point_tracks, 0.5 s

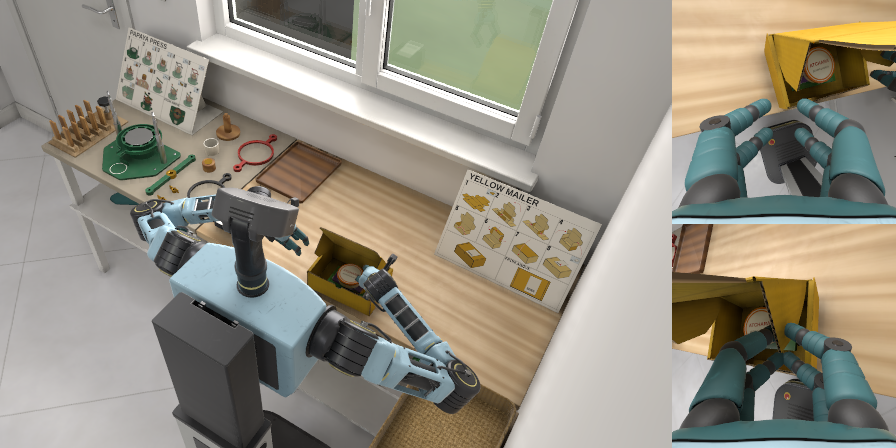R 103 161 1734, -4 2 100, 83 56 3, 0, tips 19 -6 131, 19 7 130, -19 4 130, -19 -6 130. L -114 60 1749, 42 52 74, 69 35 -64, 26, tips 19 21 131, 19 -21 131, -19 -21 131, -19 21 131. Base. Camera 1492, 3 -69 -72
0: (375.3, 282.0, 1.614)
1: (367.9, 276.8, 1.733)
2: (373.6, 280.7, 1.734)
3: (0.019, -0.006, 0.131)
4: (0.019, 0.007, 0.130)
5: (-0.019, 0.004, 0.130)
6: (-0.019, -0.006, 0.130)
10: (275.5, 221.9, 1.660)
11: (301.0, 246.5, 1.734)
12: (290.7, 240.6, 1.764)
13: (0.019, 0.021, 0.131)
14: (0.019, -0.021, 0.131)
15: (-0.019, -0.021, 0.131)
16: (-0.019, 0.021, 0.131)
base: (0.000, 0.000, 0.000)

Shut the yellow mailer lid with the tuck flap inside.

0: (375.3, 282.1, 1.614)
1: (367.8, 276.9, 1.734)
2: (373.5, 280.7, 1.734)
3: (0.019, 0.013, 0.119)
4: (0.019, -0.022, 0.112)
5: (-0.019, -0.024, 0.111)
6: (-0.019, 0.022, 0.112)
10: (279.9, 208.4, 1.623)
11: (298.8, 238.4, 1.700)
12: (292.6, 228.0, 1.730)
14: (0.019, -0.022, 0.131)
16: (-0.019, 0.020, 0.131)
